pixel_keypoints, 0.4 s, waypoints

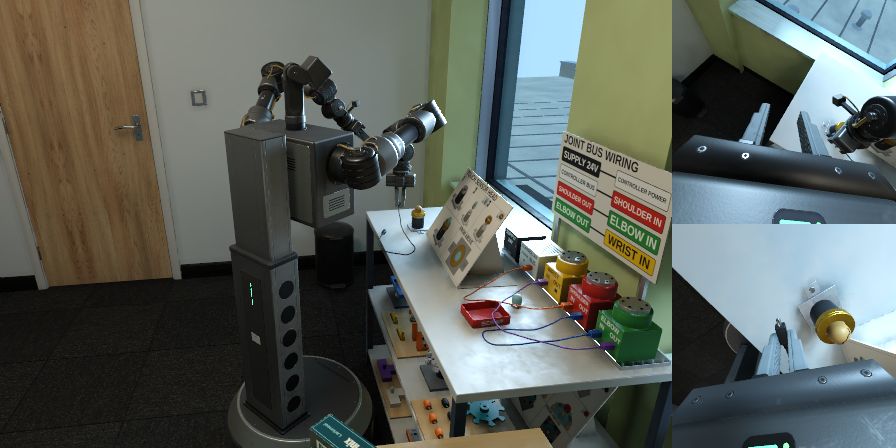R 254 -80 2048, 0 96 27, 98 6 -21, 12. L 129 -346 2125, 67 49 55, 45 32 -83, 40. Base. Camera 1601, -2 -93 -38

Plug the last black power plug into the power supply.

R572411478567455481572457479 L527376471542414477531410474 B500500500
